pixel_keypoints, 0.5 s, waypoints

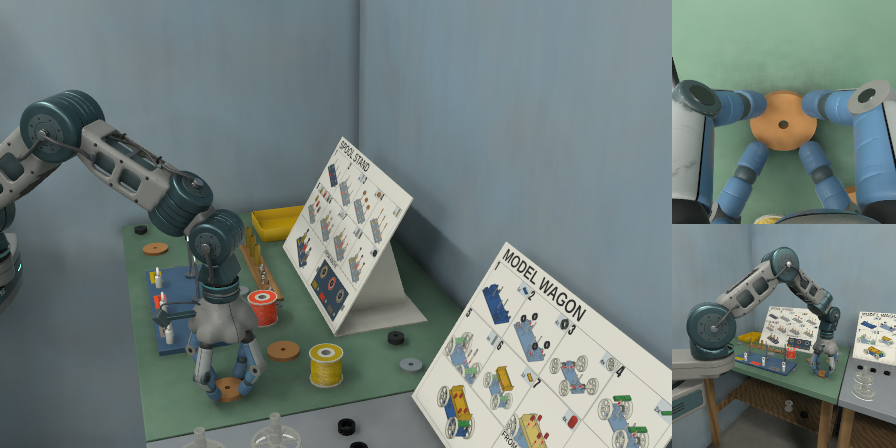R -182 260 1241, 0 92 39, 47 -34 82, 47, tips 0 -33 158, 33 0 157, 0 33 158, -33 0 157. Base. Camera 1544, 0 -92 -39

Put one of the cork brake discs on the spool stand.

R387639501383743509398722493t500508497i489500497m500489496r511500496
